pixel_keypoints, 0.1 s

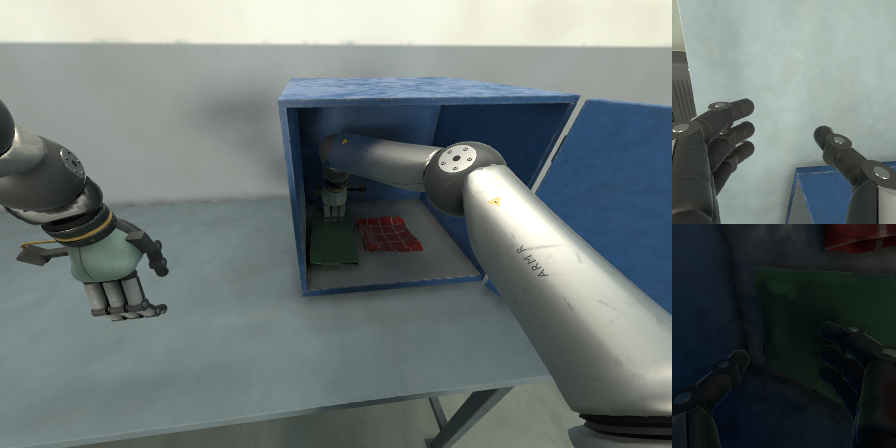R -14 -61 813, -7 36 93, 9 93 -35, 66, tips 0 -43 145, 23 41 147, 0 41 147, -23 41 147. L -317 110 406, -2 70 71, -14 -71 69, 56, tips 0 38 145, 23 -36 147, 0 -36 147, -23 -36 147. Base. Head -8 35. Camera 510, 0 -82 -58

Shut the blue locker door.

R497447500494453502496490499t500500500i500500500m500501499r500501500 L270528500326564504306627495t500500500i500500500m500500500r500499499 B500500500 E500500
